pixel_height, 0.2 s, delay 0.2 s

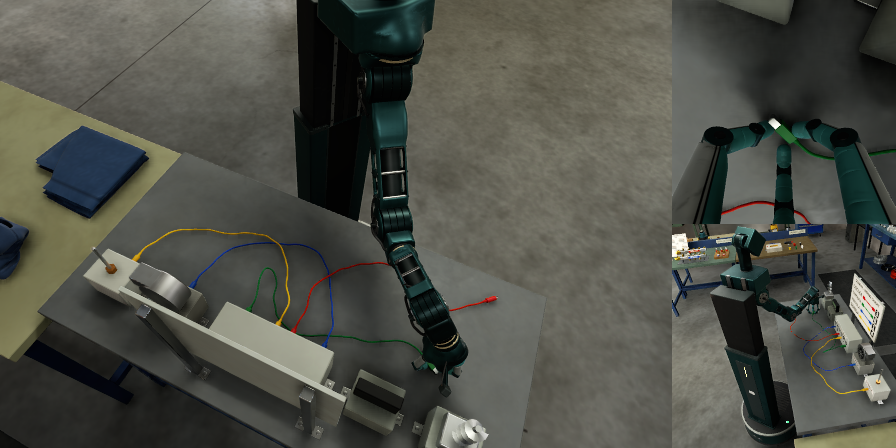R 283 1014 273, 0 100 1, -79 0 62, 25, tips 0 -22 151, 17 10 151, -18 10 151. Base. Camera 1032, 4 83 55, 100 -5 0

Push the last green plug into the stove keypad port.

R434358044500500500501t500500500i500501501m499501501 B500500500
